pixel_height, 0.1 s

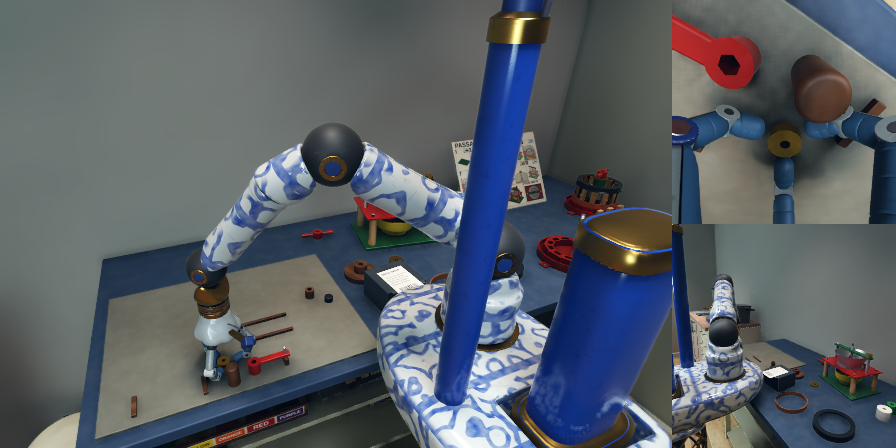R -238 675 637, 0 100 1, -92 1 -39, 38, tips 0 -26 132, 24 13 132, -24 14 132. Base. Camera 686, 0 47 88, 100 0 0

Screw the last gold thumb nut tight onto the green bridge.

R224363011500500500493t500504500i496498500m504498500 B500500500
